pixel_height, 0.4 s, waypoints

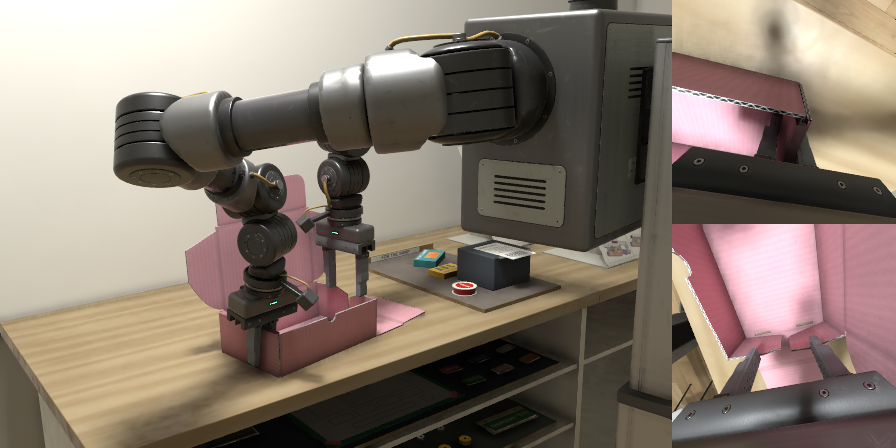R 9 409 1254, 0 100 1, -71 0 71, 69. L -138 468 1077, -12 98 13, -71 0 -71, 16. Base. Camera 492, -1 23 97, 100 3 0

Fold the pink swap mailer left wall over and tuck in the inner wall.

R344287077500500500501 L258351028499500500488 B500500500
